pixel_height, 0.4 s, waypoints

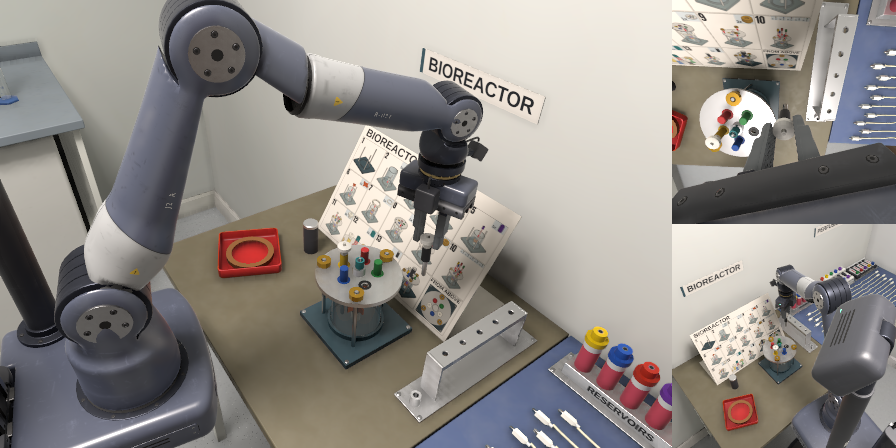R 165 512 645, 0 100 0, 82 0 -58, 25. Base. Camera 772, 1 60 80, 100 -2 0

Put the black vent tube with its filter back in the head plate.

R369241242500477501494
